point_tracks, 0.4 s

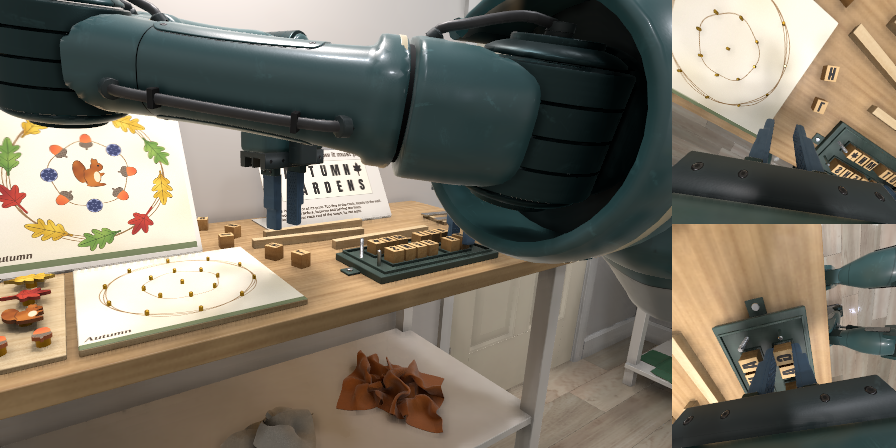R 213 20 743, -3 98 17, 53 16 -83, 23. L -71 -8 602, -3 97 25, 62 -18 77, 28. Base. Camera 234, 2 -97 -25
0: (466.1, 163.5, 0.722)
1: (450.8, 232.3, 0.760)
2: (470.1, 237.0, 0.725)
10: (283.0, 128.2, 0.573)
11: (295.1, 214.2, 0.621)
12: (270.6, 220.0, 0.584)
base: (0.000, 0.000, 0.000)

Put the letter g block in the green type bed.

0: (465.9, 166.3, 0.714)
1: (455.0, 235.5, 0.751)
2: (463.9, 238.3, 0.735)
10: (283.0, 128.2, 0.573)
11: (295.1, 214.3, 0.621)
12: (270.6, 220.1, 0.584)
